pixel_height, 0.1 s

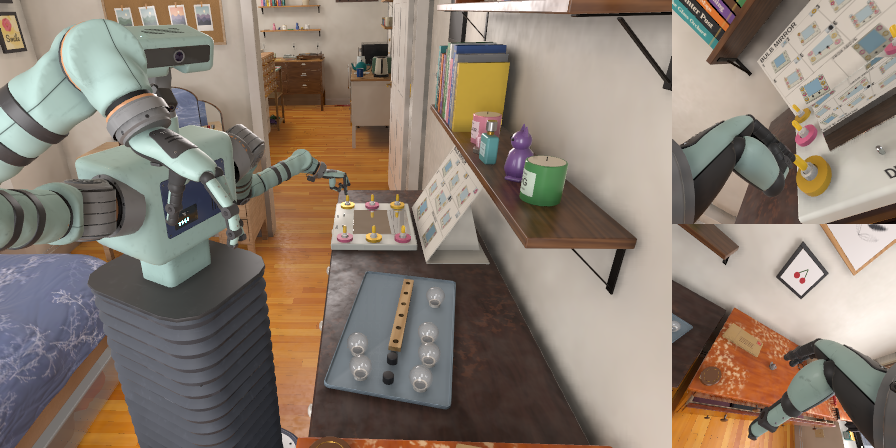R -157 220 460, 0 100 0, 88 0 -48, 81, tips 13 -10 103, 18 89 104, 3 90 105. L 19 630 1585, 35 94 -1, -92 34 -20, 0, tips 18 -38 68, 14 -42 105, 5 -36 62. Base. Camera 713, -1 43 90, 100 2 0

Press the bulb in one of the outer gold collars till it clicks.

R205223494500500500500 L346189092500500501500t501500500i500503499m500500500 B500500500
